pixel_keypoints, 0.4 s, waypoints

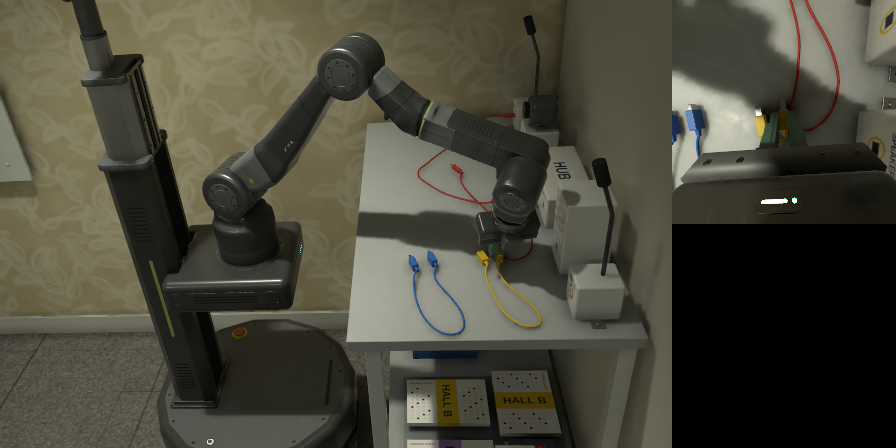R 325 53 1356, 5 52 85, 99 -13 3, 13. Base. Camera 843, -9 -83 -55

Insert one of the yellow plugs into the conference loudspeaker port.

R674495487659544488668541488 B500500500
